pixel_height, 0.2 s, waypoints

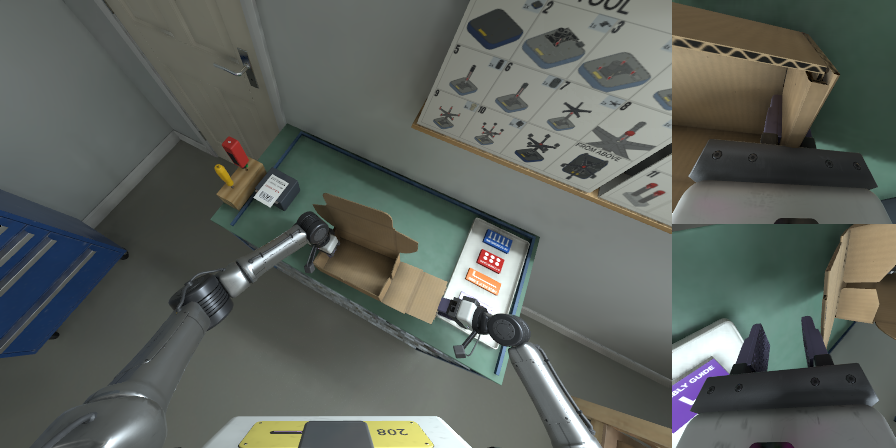R 309 759 31, -61 72 33, -63 -69 35, 42. L -24 826 220, 26 95 -15, -83 30 46, 9. Base. Head 0 69. Camera 852, 0 93 36, 100 0 0

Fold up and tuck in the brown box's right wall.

R436301122500500500522 L328250025500500500491 B500500500
